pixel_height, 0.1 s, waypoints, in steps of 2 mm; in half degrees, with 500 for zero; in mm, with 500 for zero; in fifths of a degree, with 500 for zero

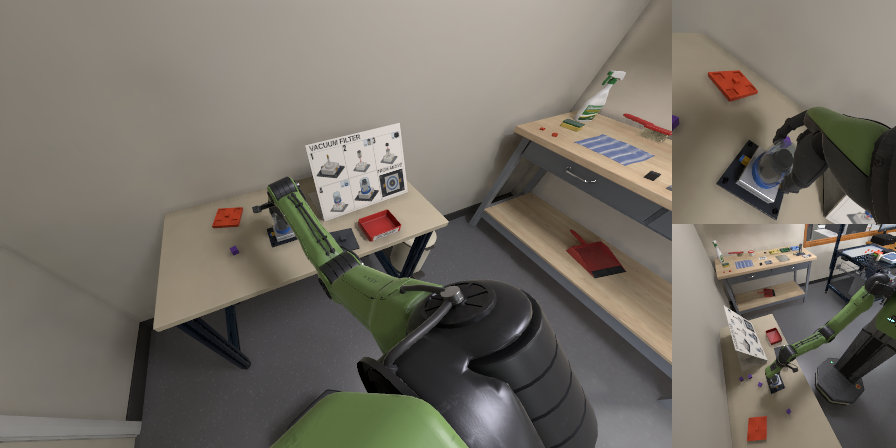R -202 602 573, 0 100 0, -42 0 91, 25, tips -3 18 124, 34 73 125, 6 45 70, -10 41 63. Head -38 48. Camera 1544, 0 74 67, 100 0 0

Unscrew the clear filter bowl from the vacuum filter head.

R279216471500500500490t496502500i504499500m500500499r500500500 E501500
